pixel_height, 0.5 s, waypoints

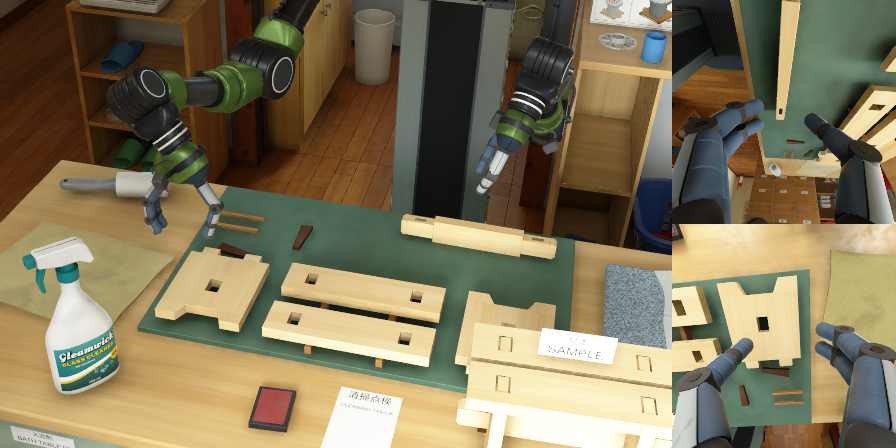R -242 893 1249, -3 99 -14, -97 0 24, 69, tips 0 -43 145, 12 42 146, -12 42 146. L 288 888 1409, -33 94 9, -27 0 -96, 45, tips 0 32 145, 12 -31 147, -12 -31 147. Base. Camera 1058, 1 58 82, 100 -2 0

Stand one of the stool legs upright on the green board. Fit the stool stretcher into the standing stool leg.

R185255103500500500501t500499500i500500500m500500500 L480205108500500500501t500500500i500500500m500500500 B500500500
